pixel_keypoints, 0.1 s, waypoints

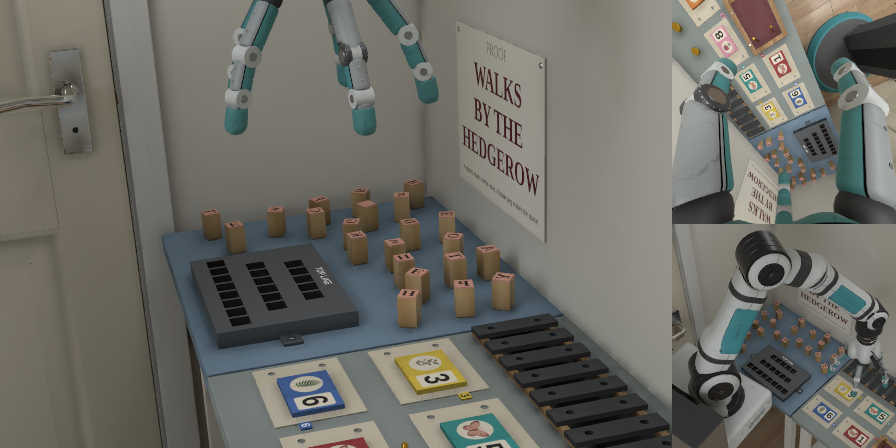R -11 -109 955, 6 94 34, -37 -29 88, 158, tips 0 -90 147, 85 -28 147, 53 73 147, -53 73 147, -85 -28 147. Camera 559, -6 -94 -34

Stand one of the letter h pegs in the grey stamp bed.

Rt500504502i498501501m499499501r501499501l502501501
